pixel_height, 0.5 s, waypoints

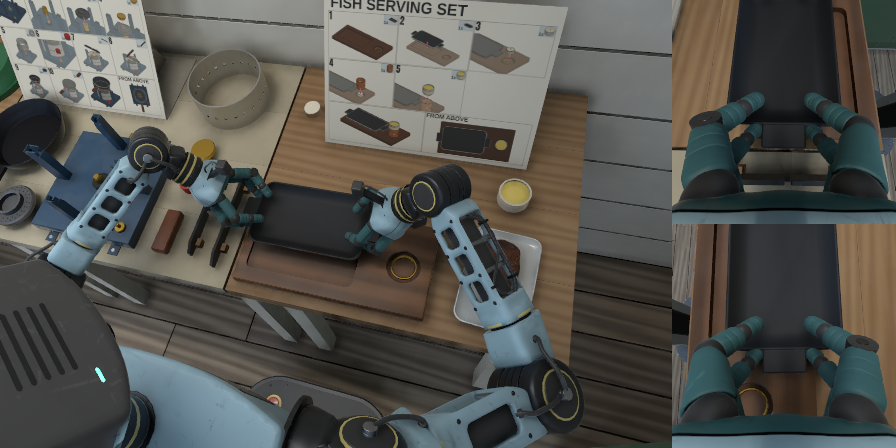R -66 804 388, -58 80 16, 27 0 96, 39, tips 19 -28 131, 19 28 131, -19 31 132, -19 -31 132. L -271 802 443, 66 73 -17, -25 0 -97, 39, tips 19 27 131, 19 -27 131, -19 -31 132, -19 31 132. Base. Camera 872, -13 89 44, 99 14 0

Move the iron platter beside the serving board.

R357233068499500502501t500500500i500500500m500488498r500510498 L255213070499501499501t500500500i500500500m500511498r500491499 B500500500
